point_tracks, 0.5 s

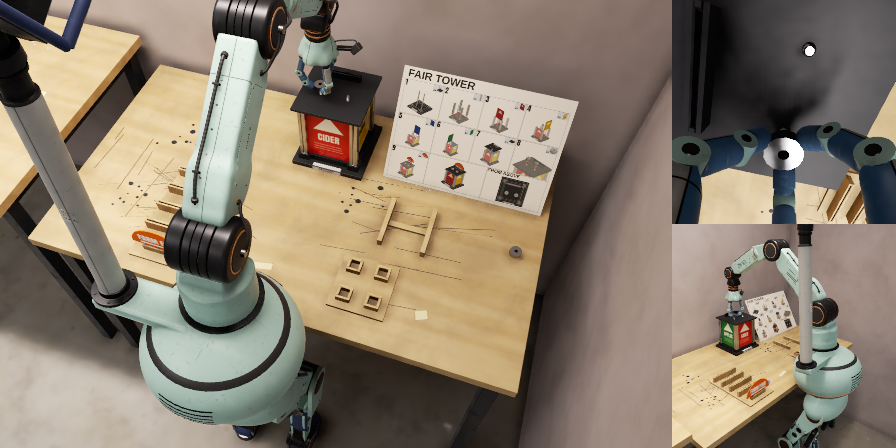R -39 -348 1473, 2 56 83, -57 69 -45, 24, tips 0 -20 146, 17 9 145, -17 10 146. Base. Camera 1252, -2 -57 -82
0: (317.3, 44.2, 1.374)
1: (324.4, 78.2, 1.483)
2: (314.2, 88.4, 1.463)
3: (0.000, -0.020, 0.146)
4: (0.017, 0.009, 0.145)
5: (-0.017, 0.010, 0.146)
base: (0.000, 0.000, 0.000)

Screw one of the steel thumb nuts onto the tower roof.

0: (317.4, 45.2, 1.377)
1: (322.8, 80.9, 1.483)
2: (316.1, 87.6, 1.470)
3: (0.000, -0.008, 0.141)
4: (0.003, 0.002, 0.138)
5: (-0.003, 0.000, 0.139)
